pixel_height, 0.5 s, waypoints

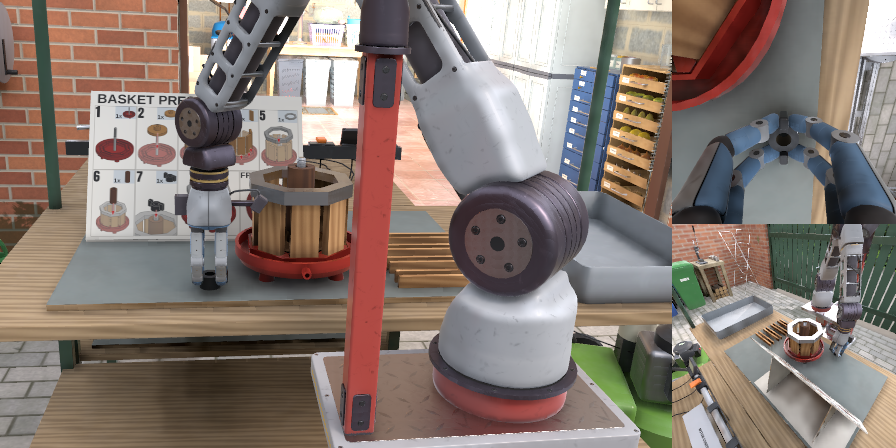R -184 434 1030, 0 100 0, 15 0 -99, 5, tips 20 -10 144, 18 12 144, -18 11 144, -18 -12 144. Base. Camera 472, 2 31 95, 100 -5 0

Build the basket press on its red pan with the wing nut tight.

R235180188500518499495t498527483i500460473m500463473r500540472 B500500500
